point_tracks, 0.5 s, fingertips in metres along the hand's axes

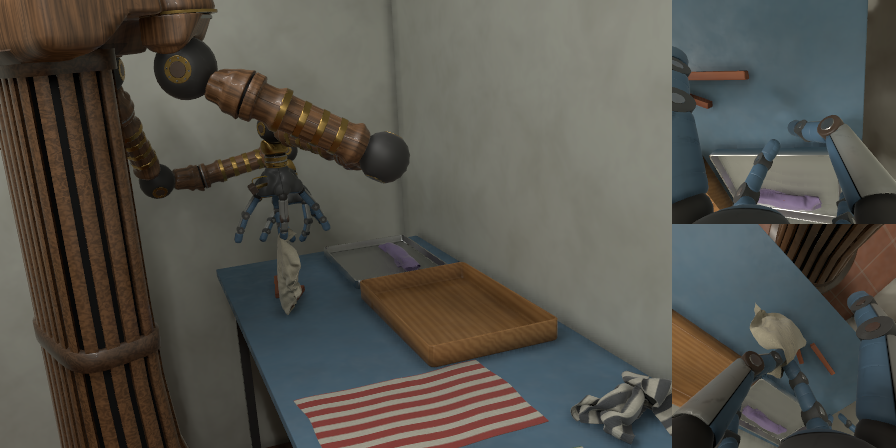R -142 22 1839, 7 96 26, -25 -24 94, 0, tips 0 -9 180, 119 0 176, 0 11 180, -119 0 176. L -127 41 2246, 14 99 6, -74 6 67, 23, tips 0 21 179, 146 0 158, 0 -22 179, -146 0 157. Base. Camera 725, -8 -96 -26
0: (277.7, 187.3, 1.808)
1: (282.7, 232.0, 1.830)
2: (281.4, 230.1, 1.849)
3 thumb: (0.000, -0.009, 0.180)
4 index: (0.119, 0.000, 0.176)
5 middle: (0.000, 0.011, 0.180)
6 ring: (-0.119, 0.000, 0.176)
10: (291.0, 199.2, 2.239)
11: (291.5, 236.0, 2.261)
12: (300.8, 235.3, 2.231)
13 thumb: (0.000, 0.021, 0.179)
14 index: (0.146, 0.000, 0.158)
15 middle: (0.000, -0.022, 0.179)
16 ring: (-0.146, 0.000, 0.157)
base: (0.000, 0.000, 0.000)

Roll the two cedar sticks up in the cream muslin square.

0: (277.8, 187.2, 1.806)
1: (282.8, 232.0, 1.828)
2: (281.4, 230.1, 1.847)
3 thumb: (0.000, 0.000, 0.176)
5 middle: (0.000, -0.002, 0.173)
6 ring: (-0.118, 0.000, 0.176)
10: (291.0, 199.2, 2.239)
11: (291.4, 236.0, 2.261)
12: (300.8, 235.3, 2.231)
16 ring: (-0.146, 0.000, 0.158)
base: (0.000, 0.000, 0.001)
